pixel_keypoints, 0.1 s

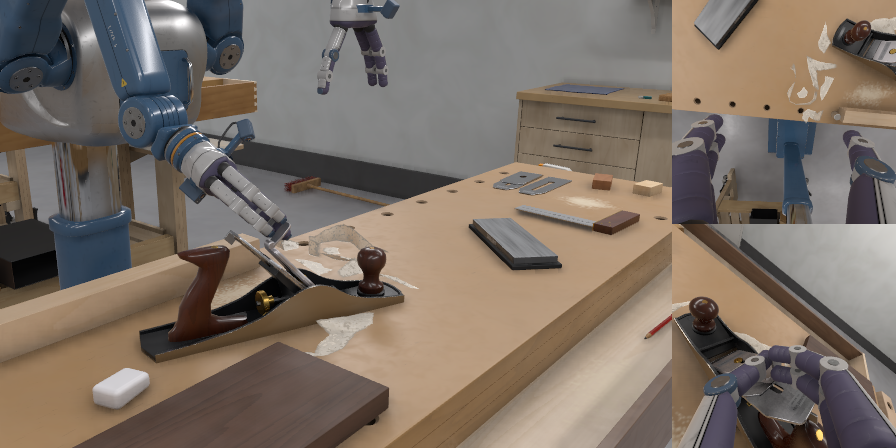R -80 0 875, 73 61 -30, -19 -25 -95, 0, tips 0 -20 150, 12 -7 137, -12 -7 137. L 27 -239 1149, -1 95 31, -63 24 -74, 126, tips 0 75 145, 12 -74 147, -12 -74 147. Camera 1337, 1 -95 -30

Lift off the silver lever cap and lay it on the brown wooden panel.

R375415500441499500437493500t500521492i500494497m500492497 L517174500
